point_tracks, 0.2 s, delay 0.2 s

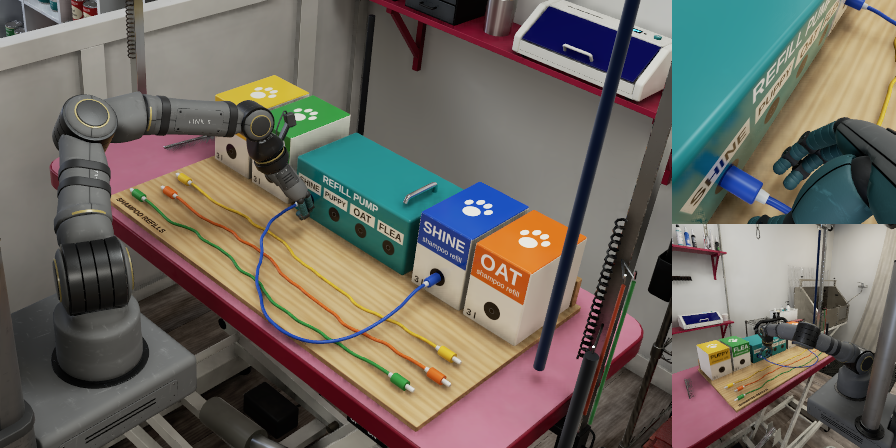R -79 -44 1840, -3 38 92, 62 73 -29, 36, tips 13 15 104, 18 65 105, 3 62 105. Base. Camera 1889, 7 -83 -55
0: (293.7, 174.2, 1.729)
1: (285.9, 190.4, 1.848)
2: (303.4, 211.0, 1.832)
3: (0.013, 0.015, 0.104)
4: (0.018, 0.065, 0.105)
5: (0.003, 0.062, 0.105)
base: (0.000, 0.000, 0.000)

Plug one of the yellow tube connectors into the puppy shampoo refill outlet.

0: (280.9, 159.0, 1.722)
1: (264.4, 179.9, 1.834)
2: (285.9, 196.9, 1.826)
3: (0.013, 0.016, 0.104)
4: (0.018, 0.063, 0.105)
5: (0.003, 0.063, 0.105)
